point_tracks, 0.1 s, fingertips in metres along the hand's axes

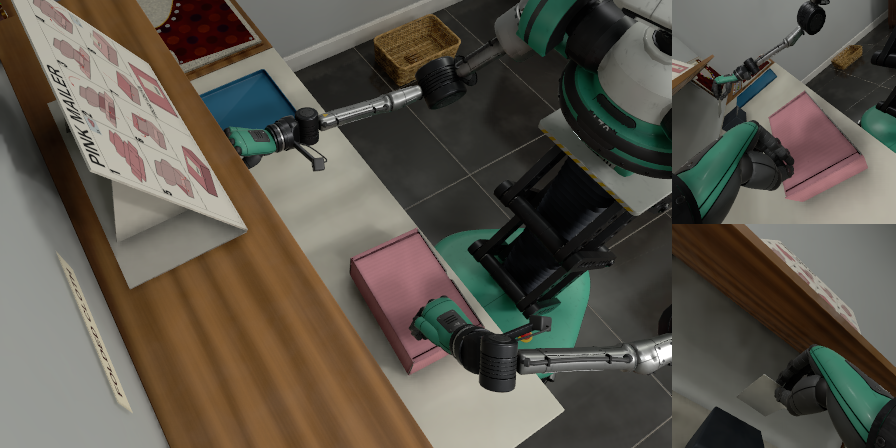R -241 -94 1104, -75 64 19, -41 -22 -89, 0, tips 15 42 123, 21 53 125, 4 53 125, -12 48 121, -28 50 109. L 185 190 980, -2 45 89, 47 79 -38, 0, tips 15 -40 124, 21 -52 126, 4 -51 125, -13 -51 122, -27 -53 109. Base. Camera 1884, 1 -51 -86
0: (258.0, 136.3, 1.082)
1: (217.9, 177.7, 1.113)
2: (212.0, 174.8, 1.095)
3 thumb: (0.015, 0.042, 0.123)
4 index: (0.021, 0.053, 0.125)
5 middle: (0.004, 0.053, 0.125)
6 ring: (-0.012, 0.048, 0.121)
7 little: (-0.028, 0.050, 0.109)
10: (452.9, 308.8, 0.872)
11: (441.7, 334.3, 0.976)
12: (435.6, 324.6, 0.984)
13 thumb: (0.015, -0.040, 0.124)
14 index: (0.021, -0.052, 0.126)
15 middle: (0.004, -0.051, 0.125)
16 ring: (-0.013, -0.051, 0.122)
17 little: (-0.027, -0.053, 0.109)
base: (0.000, 0.000, 0.000)

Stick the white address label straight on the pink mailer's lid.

0: (258.1, 136.5, 1.082)
1: (218.1, 178.0, 1.113)
2: (212.1, 175.0, 1.095)
3 thumb: (0.016, 0.050, 0.120)
4 index: (0.021, 0.049, 0.123)
5 middle: (0.004, 0.050, 0.124)
6 ring: (-0.012, 0.049, 0.121)
10: (452.9, 309.1, 0.872)
11: (441.7, 334.5, 0.976)
12: (435.6, 324.8, 0.984)
13 thumb: (0.015, -0.042, 0.124)
14 index: (0.021, -0.049, 0.125)
